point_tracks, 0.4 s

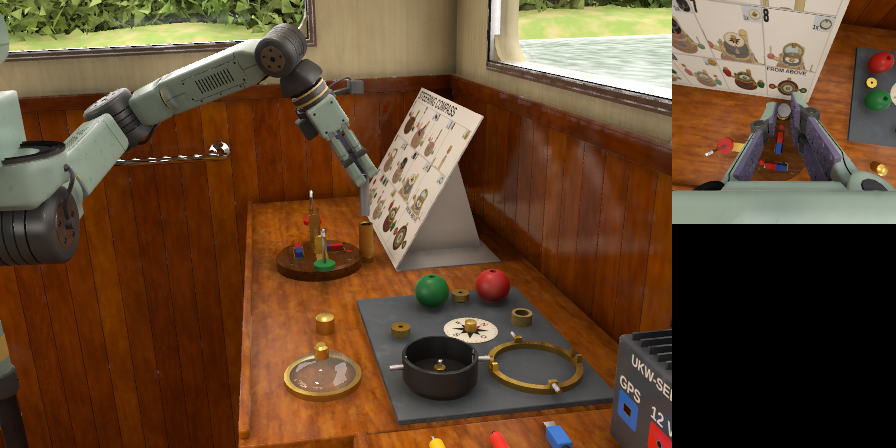R 43 -95 1144, 54 75 38, 24 29 -92, 17. Base. Camera 1266, -4 -95 -32
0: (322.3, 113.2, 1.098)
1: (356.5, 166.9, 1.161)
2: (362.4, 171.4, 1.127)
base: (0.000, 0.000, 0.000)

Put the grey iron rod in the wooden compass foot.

0: (322.7, 116.5, 1.100)
1: (357.3, 170.5, 1.159)
2: (361.8, 174.1, 1.133)
